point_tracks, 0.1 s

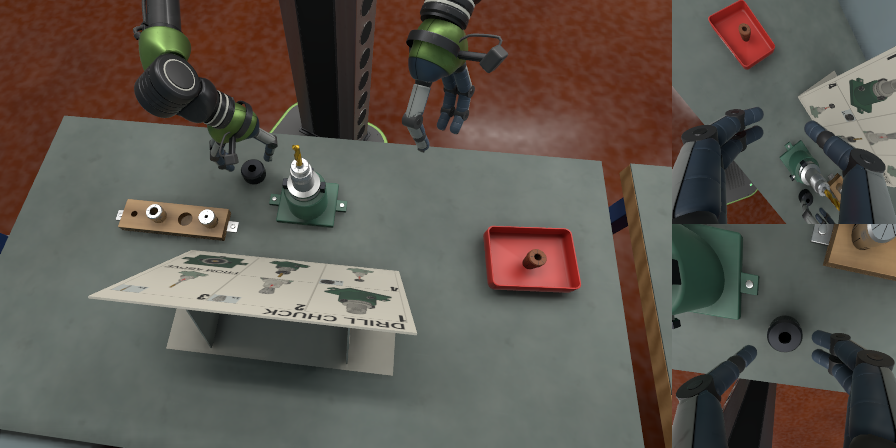R -180 -134 813, 3 38 92, -99 15 -3, 60, tips 0 -39 145, 12 38 146, -12 38 146. L 147 -135 578, 15 73 66, -71 55 -44, 45, tips 0 32 145, 12 -30 146, -12 -30 146. Base. Camera 762, -3 -38 -93
0: (231.3, 121.3, 0.702)
1: (266.8, 154.7, 0.814)
2: (227.8, 160.3, 0.812)
3: (0.000, -0.039, 0.145)
4: (0.012, 0.038, 0.146)
5: (-0.012, 0.038, 0.146)
10: (437.5, 45.6, 0.499)
11: (421.9, 140.3, 0.564)
12: (448.5, 120.7, 0.593)
13: (0.000, 0.032, 0.145)
14: (0.012, -0.030, 0.146)
15: (-0.012, -0.030, 0.146)
base: (0.000, 0.000, 0.000)

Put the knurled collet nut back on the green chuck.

0: (234.7, 128.3, 0.721)
1: (268.9, 159.9, 0.833)
2: (230.8, 165.5, 0.831)
4: (0.012, 0.039, 0.146)
5: (-0.012, 0.039, 0.146)
10: (437.6, 45.6, 0.499)
11: (421.8, 140.4, 0.564)
12: (448.5, 120.7, 0.593)
